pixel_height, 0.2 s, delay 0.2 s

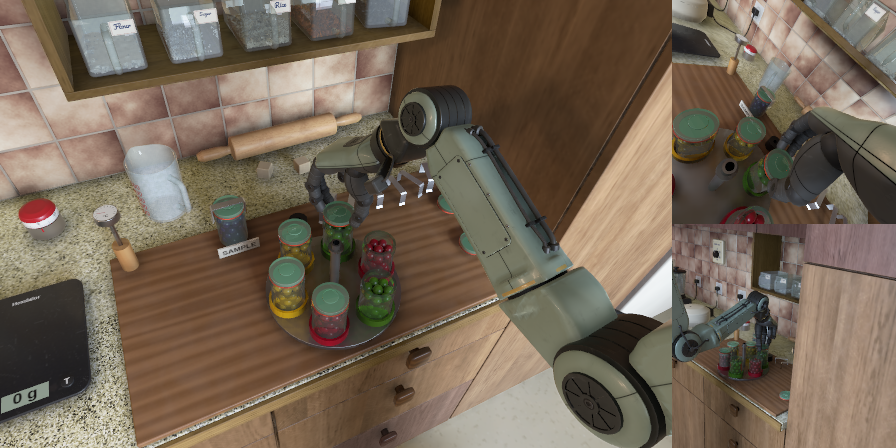R 26 526 532, 0 100 0, -77 0 64, 47, tips 19 23 148, 31 89 150, 8 89 150, -13 52 68. Base. Camera 654, 3 73 69, 100 -4 0

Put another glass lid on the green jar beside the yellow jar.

R340213118500500500485t501512498i499494499m500494498r500500500 B500500500
